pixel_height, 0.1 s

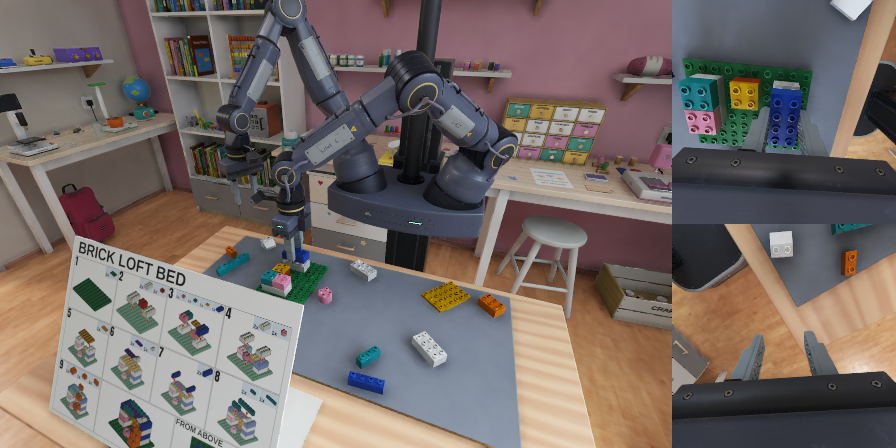R -266 428 875, 0 100 0, -74 0 -68, 45. L -108 494 691, 0 100 0, 39 0 92, 30. Base. Camera 557, 0 51 86, 100 0 0

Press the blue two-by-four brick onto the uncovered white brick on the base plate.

R245196129 L294250063500500500470 B500500500
